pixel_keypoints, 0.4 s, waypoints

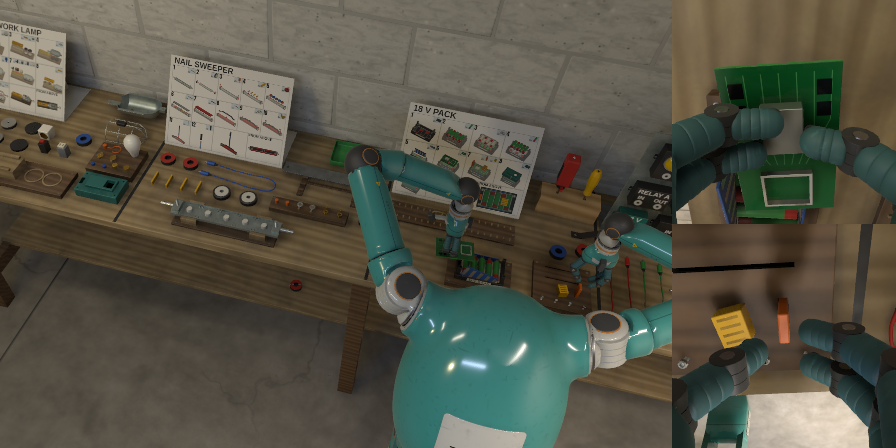R 706 158 1752, -6 65 76, 97 21 -11, 18, tips 0 -18 145, 12 17 146, -12 17 146. L 329 65 1801, -5 65 76, 23 -73 64, 13, tips 0 17 130, 12 -8 128, -12 -17 132. Base. Camera 1485, 6 -65 -76

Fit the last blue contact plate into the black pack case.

R763543500t500500500i500500500m500500500 L579495505574532502573539507t500493496i500500500m500512493 B500500500
